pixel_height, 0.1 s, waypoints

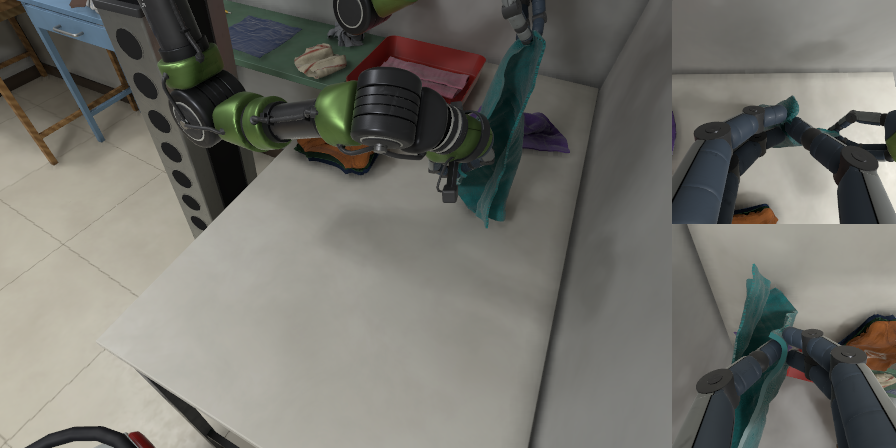R 198 417 484, 34 80 49, -94 25 23, 0, tips 0 -9 147, 12 7 149, -12 8 148. L 282 256 597, 38 83 -41, -60 -11 -79, 0, tips 0 10 145, 12 -6 144, -12 -5 147. Base. Camera 659, 0 76 65, 100 0 0

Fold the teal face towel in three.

R468168272483505505501t500516493i500487494m500488495 L533038397498475515500t500491496i500504498m500509495 B500500500
